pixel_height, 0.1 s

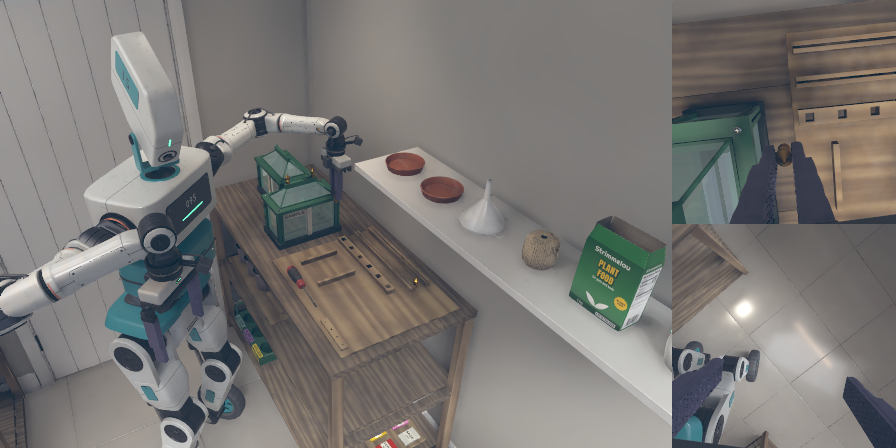R -332 817 797, 0 100 0, -32 0 -95, 128. L 0 967 1617, 1 100 0, 51 -1 -86, 16. Base. Camera 1159, 0 56 83, 100 0 0

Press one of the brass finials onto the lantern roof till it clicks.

R180331342 L330179230500498501484
